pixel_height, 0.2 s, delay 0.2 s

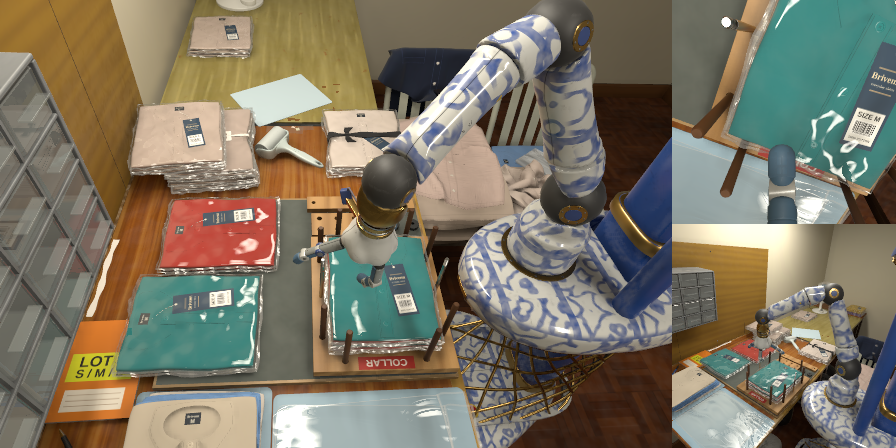R 78 656 476, -6 99 12, 100 7 -6, 141, tips 0 -112 126, 98 56 127, -10 4 145. Base. Camera 856, 4 74 67, 100 -5 0

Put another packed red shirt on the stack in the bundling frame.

R317229197501444501501i499499500m500500500 B500500500
